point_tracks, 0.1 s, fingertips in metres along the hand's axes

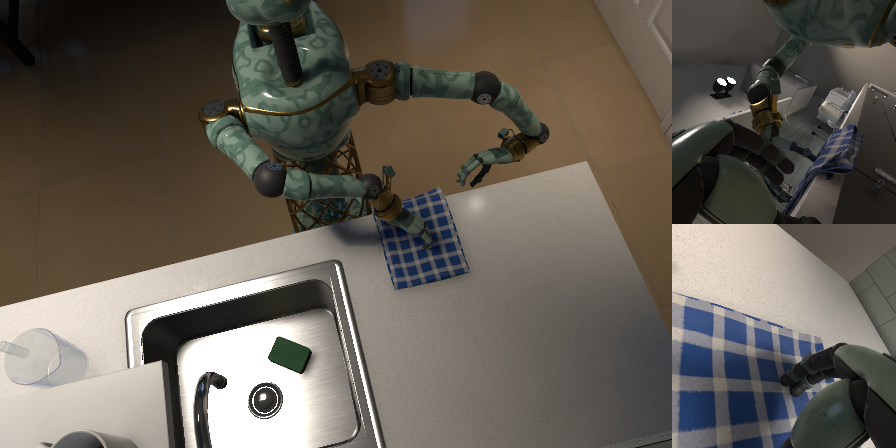R 181 26 1351, 12 41 90, 83 45 -32, 70, tips 12 -2 104, 18 81 105, 4 81 105. L 324 -105 1399, -51 75 43, 72 9 69, 40, tips 13 -13 104, 18 -66 105, 3 -66 105. Camera 2182, -11 -41 -91
0: (411.2, 212.2, 1.242)
1: (394.8, 225.3, 1.365)
2: (428.0, 242.7, 1.336)
3 thumb: (0.012, -0.002, 0.104)
4 index: (0.018, 0.081, 0.105)
5 middle: (0.004, 0.081, 0.105)
10: (497.4, 140.6, 1.347)
11: (473.4, 181.9, 1.419)
12: (459.8, 178.4, 1.378)
13 thumb: (0.013, -0.013, 0.104)
14 index: (0.018, -0.066, 0.105)
15 middle: (0.003, -0.066, 0.105)

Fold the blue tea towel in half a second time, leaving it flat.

0: (411.2, 213.5, 1.247)
1: (394.9, 226.5, 1.369)
2: (428.0, 243.8, 1.340)
10: (497.3, 140.8, 1.347)
11: (473.4, 182.0, 1.419)
12: (459.7, 178.6, 1.378)
14 index: (0.018, -0.065, 0.105)
15 middle: (0.003, -0.065, 0.105)
